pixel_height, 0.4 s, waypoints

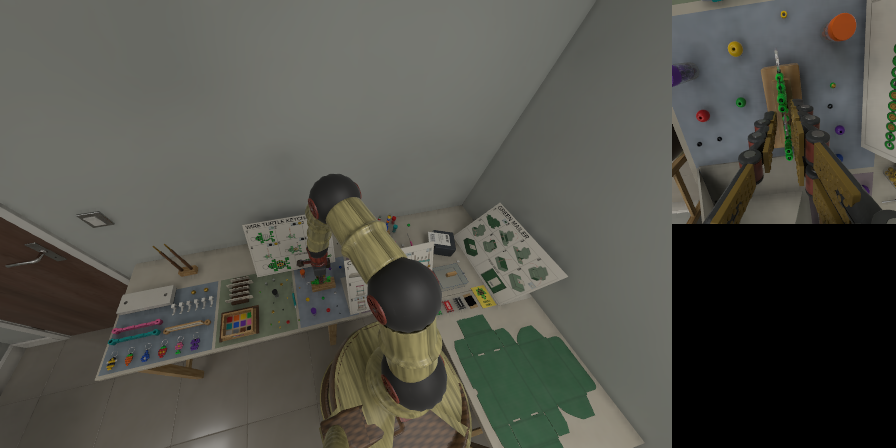R -69 1013 453, 0 100 0, -14 0 99, 16. Base. Camera 1110, 0 79 61, 100 0 0

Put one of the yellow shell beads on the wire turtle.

R313275128500497500500 B500500500
